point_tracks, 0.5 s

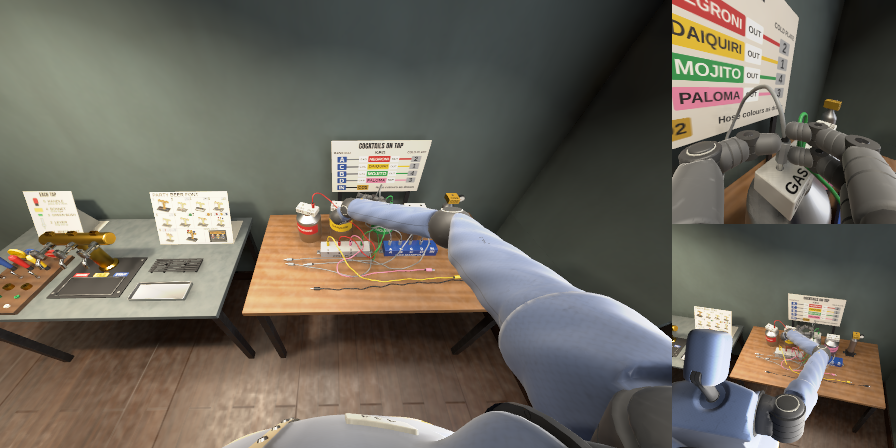R 232 -124 1155, 83 -34 44, 56 52 -65, 4, tips 0 -15 157, 15 10 161, -15 15 159. Base. Camera 971, 0 -72 -70
0: (361.9, 206.1, 1.102)
1: (378.4, 197.8, 1.163)
2: (381.6, 199.9, 1.147)
3: (0.000, -0.015, 0.157)
4: (0.015, 0.010, 0.161)
5: (-0.015, 0.015, 0.159)
base: (0.000, 0.000, 0.000)

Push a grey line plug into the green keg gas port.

0: (361.4, 209.0, 1.114)
1: (377.9, 200.8, 1.173)
2: (380.6, 202.6, 1.160)
3: (0.000, 0.000, 0.148)
4: (0.015, -0.005, 0.151)
5: (-0.015, 0.002, 0.153)
